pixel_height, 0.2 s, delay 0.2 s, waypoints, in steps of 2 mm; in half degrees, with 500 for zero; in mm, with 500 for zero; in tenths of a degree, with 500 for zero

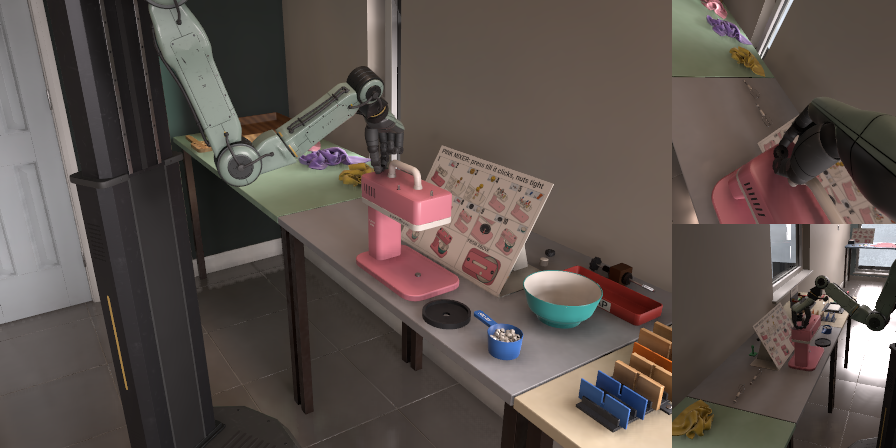R 102 479 1538, 0 100 0, 49 0 87, 8, tips 18 37 148, 21 76 149, 8 53 85, -13 48 76. Base. Camera 1549, -1 39 92, 100 3 0

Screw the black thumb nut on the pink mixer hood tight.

R380164535500569499492t504511497i502489497m500500494r500501495 B500500499
